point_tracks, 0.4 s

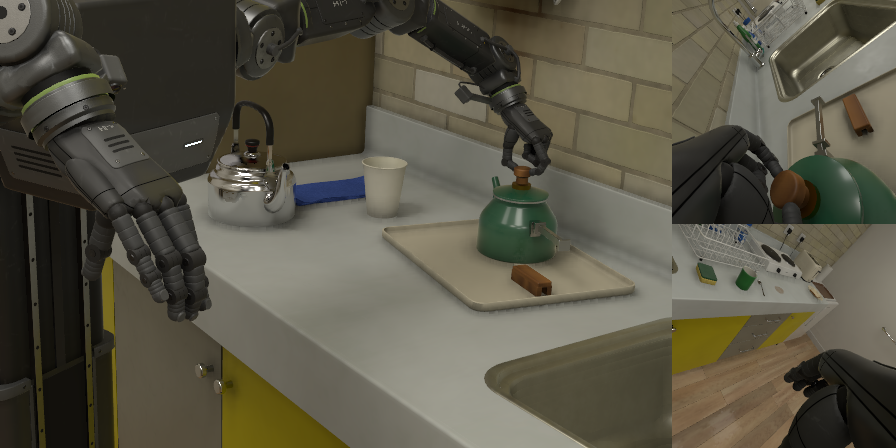R -137 42 780, -4 95 31, 84 20 -50, 81, tips 13 -10 103, 18 89 104, 3 90 105, -11 90 102, -24 88 86. L 316 -83 1841, -3 95 31, -71 -24 66, 14, tips 14 -21 90, 15 -58 90, 6 -38 53, -9 -35 47, -18 -35 43. Base. Camera 626, 4 -95 -31
0: (138.9, 117.1, 0.742)
1: (90.9, 266.4, 0.805)
2: (197.0, 298.4, 0.755)
3: (0.013, -0.010, 0.103)
4: (0.018, 0.089, 0.104)
5: (0.003, 0.090, 0.105)
6: (-0.011, 0.090, 0.102)
7: (-0.024, 0.088, 0.086)
10: (529.1, 103.6, 1.803)
11: (514.4, 171.6, 1.852)
12: (531.2, 176.0, 1.829)
13: (0.014, -0.021, 0.090)
14: (0.015, -0.058, 0.090)
15: (0.006, -0.038, 0.053)
16: (-0.009, -0.035, 0.047)
17: (-0.018, -0.035, 0.043)
base: (0.000, 0.000, 0.000)

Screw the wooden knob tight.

0: (140.4, 118.0, 0.742)
1: (92.3, 267.2, 0.805)
2: (198.4, 299.3, 0.754)
10: (528.2, 102.7, 1.804)
11: (511.3, 170.5, 1.853)
12: (532.1, 175.2, 1.829)
13: (0.013, -0.017, 0.090)
14: (0.015, -0.062, 0.091)
16: (-0.009, -0.036, 0.047)
